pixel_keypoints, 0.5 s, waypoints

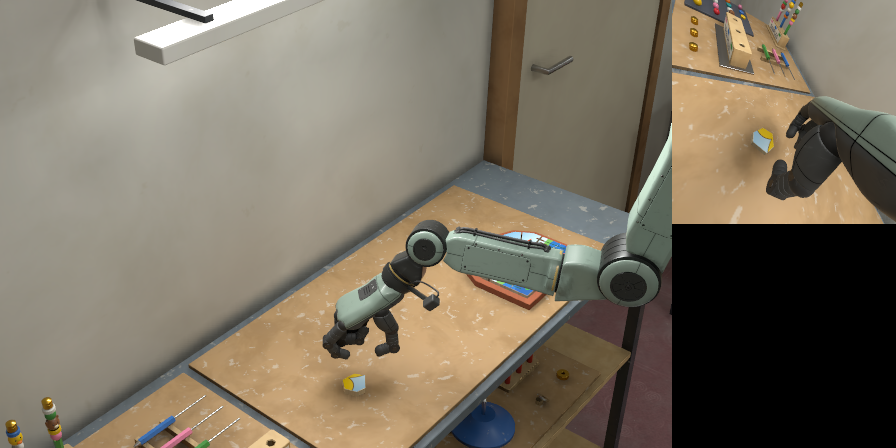R 50 247 1773, 3 84 54, -99 8 -7, 27, tips 22 24 128, 22 89 130, 8 53 90, -14 48 80. Base. Camera 1227, -2 -84 -54

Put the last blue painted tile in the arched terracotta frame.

R514633494527708494504710495t500500500m500500500r500500500
